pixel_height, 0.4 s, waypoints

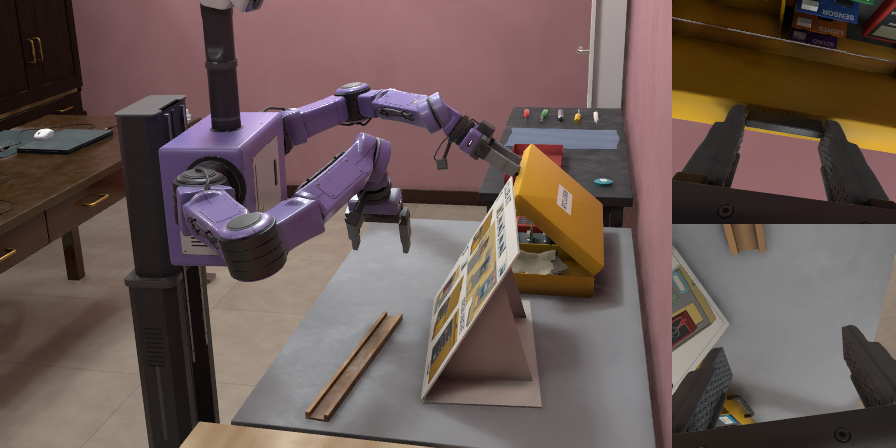R 62 607 1656, 10 93 36, -96 0 27, 90. L 370 537 1932, 80 55 -22, 26 0 96, 60. Base. Camera 756, -1 32 95, 100 4 0

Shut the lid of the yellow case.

R380242149500500500500 L490196143501500507490 B500500500
